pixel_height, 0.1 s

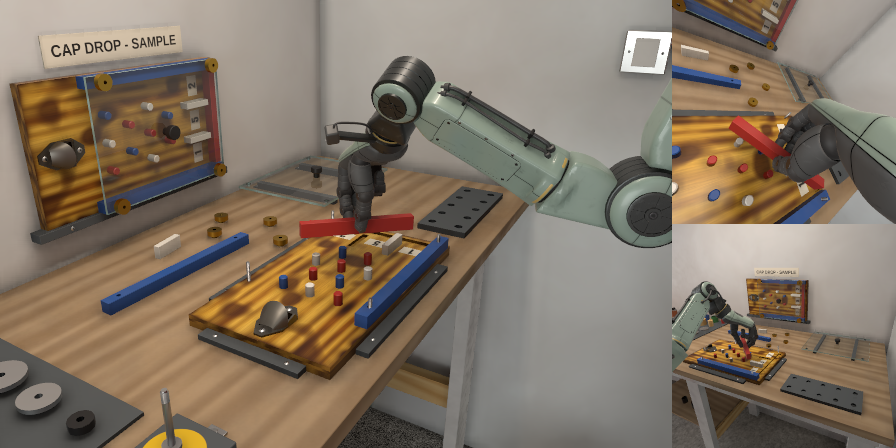R 38 357 876, 0 100 -1, -27 1 96, 11, tips 20 42 148, 30 72 149, 8 72 150, -14 51 67. Base. Camera 455, 0 39 92, 100 0 0

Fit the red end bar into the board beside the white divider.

R363213098500518499489t501514496i499493498m500492497r500499501 B500500500
